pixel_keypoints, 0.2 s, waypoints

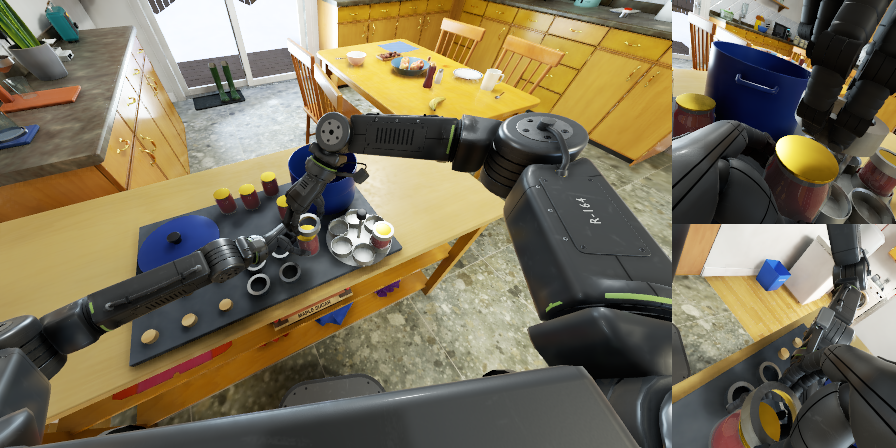R -63 -3 524, 0 62 79, -77 50 -39, 50, tips 13 10 105, 20 72 105, 5 72 105, -8 34 48, -18 34 43. L -72 46 589, 86 32 39, -1 78 -62, 47, tips 12 -9 105, 20 -68 105, 5 -69 105, -8 -36 47, -18 -35 43. Base. Camera 580, 0 -62 -79

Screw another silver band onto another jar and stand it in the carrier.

R466437501481488495462506506t502523496i499488499m500488498r500500500l500500500 L427505496472540503474515487t502484498i500508499m500508498r500500500l500500500 B500500500
